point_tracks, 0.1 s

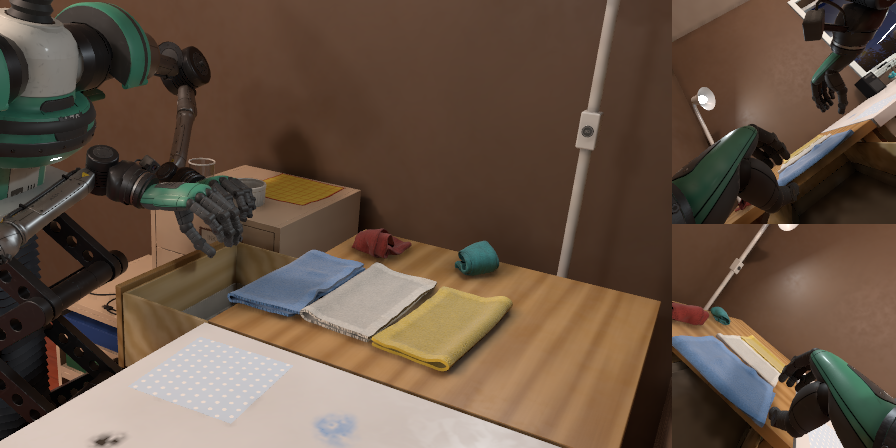R -183 30 1113, 51 85 15, 83 -43 -36, 37, tips 15 22 124, 21 74 125, 4 75 125, -13 74 122, -28 76 109. L -196 0 1314, 53 78 -34, -47 60 65, 34, tips 15 -23 124, 21 -71 125, 4 -71 126, -12 -72 121, -28 -74 109. Base. Camera 670, 7 -94 -33
0: (179.2, 177.2, 1.095)
1: (206.5, 249.2, 1.123)
2: (234.0, 234.0, 1.103)
3: (0.015, 0.022, 0.124)
4: (0.021, 0.074, 0.125)
5: (0.004, 0.075, 0.125)
6: (-0.013, 0.074, 0.122)
7: (-0.028, 0.076, 0.109)
10: (201.1, 174.9, 1.355)
11: (225.5, 231.4, 1.331)
12: (236.1, 214.3, 1.297)
13: (0.015, -0.023, 0.124)
14: (0.021, -0.071, 0.125)
15: (0.004, -0.071, 0.126)
16: (-0.012, -0.072, 0.121)
17: (-0.028, -0.074, 0.109)
base: (0.000, 0.000, 0.000)

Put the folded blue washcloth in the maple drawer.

0: (174.8, 192.3, 1.132)
1: (210.4, 258.1, 1.154)
2: (231.0, 243.0, 1.136)
3: (0.016, 0.031, 0.122)
4: (0.021, 0.069, 0.124)
5: (0.004, 0.072, 0.124)
6: (-0.013, 0.073, 0.122)
10: (221.1, 180.5, 1.341)
11: (244.4, 239.2, 1.323)
12: (256.9, 222.9, 1.287)
13: (0.015, -0.021, 0.124)
14: (0.021, -0.072, 0.125)
